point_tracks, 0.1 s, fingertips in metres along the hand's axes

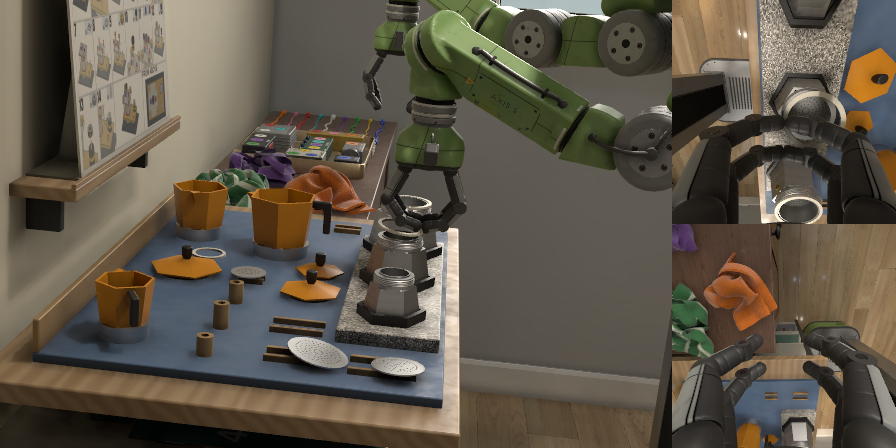R 107 -222 2009, -8 96 26, 99 10 -7, 45, tips 19 -30 147, 18 31 146, -18 30 147, -18 -30 146. L 118 8 1505, -8 96 27, -99 -10 8, 0, tips 18 8 131, 18 -7 131, -18 -6 131, -18 6 131. Base. Camera 1329, 8 -96 -26
0: (399.3, 36.0, 1.978)
1: (375.7, 100.3, 2.011)
2: (411.1, 103.4, 2.007)
3 thumb: (0.019, -0.030, 0.147)
4 index: (0.018, 0.031, 0.146)
5 middle: (-0.018, 0.030, 0.147)
6 ring: (-0.018, -0.030, 0.146)
10: (429.4, 143.3, 1.473)
11: (413.4, 228.1, 1.506)
12: (427.9, 229.6, 1.504)
13 thumb: (0.018, 0.008, 0.131)
14 index: (0.018, -0.007, 0.131)
15 middle: (-0.018, -0.006, 0.131)
16 ring: (-0.018, 0.006, 0.131)
base: (0.000, 0.000, 0.000)

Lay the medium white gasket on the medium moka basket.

0: (399.3, 36.0, 1.978)
1: (375.7, 100.3, 2.011)
2: (411.0, 103.4, 2.007)
4 index: (0.018, 0.030, 0.146)
5 middle: (-0.018, 0.031, 0.147)
10: (426.3, 143.4, 1.476)
11: (414.5, 229.2, 1.506)
12: (429.1, 230.0, 1.504)
13 thumb: (0.018, 0.006, 0.129)
14 index: (0.018, -0.004, 0.130)
15 middle: (-0.018, -0.002, 0.129)
16 ring: (-0.018, 0.001, 0.129)
